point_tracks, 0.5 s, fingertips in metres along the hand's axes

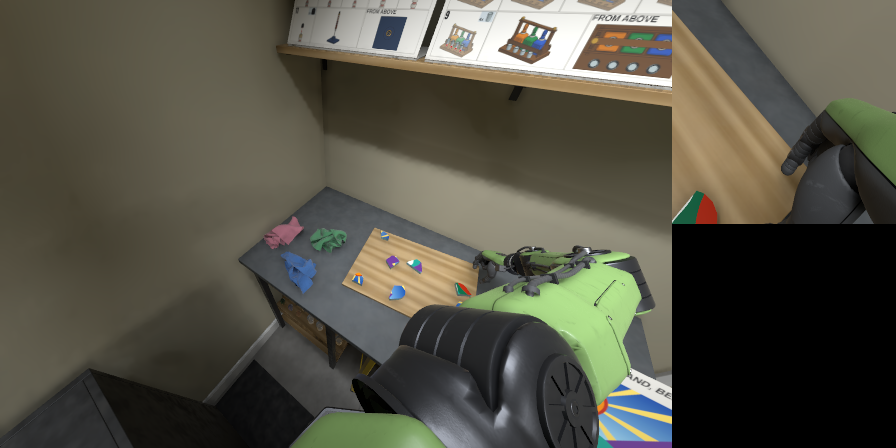R 518 178 812, -9 73 68, 6 -68 73, 31, tips 15 15 124, 15 78 126, 6 44 74, -10 40 66. Base. Head -40 45. Camera 791, 0 -70 -71
0: (497.3, 250.8, 0.731)
1: (480.9, 278.1, 0.794)
2: (475.2, 266.4, 0.831)
3 thumb: (0.015, 0.015, 0.124)
4 index: (0.015, 0.078, 0.126)
5 middle: (0.006, 0.044, 0.074)
6 ring: (-0.010, 0.040, 0.066)
base: (0.000, 0.000, 0.000)
head: (-0.698, 0.786)

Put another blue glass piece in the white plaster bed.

0: (495.7, 250.0, 0.736)
1: (479.6, 277.3, 0.798)
2: (474.0, 265.8, 0.836)
3 thumb: (0.015, 0.016, 0.124)
6 ring: (-0.010, 0.040, 0.065)
base: (0.000, 0.000, 0.001)
head: (-0.695, 0.786)
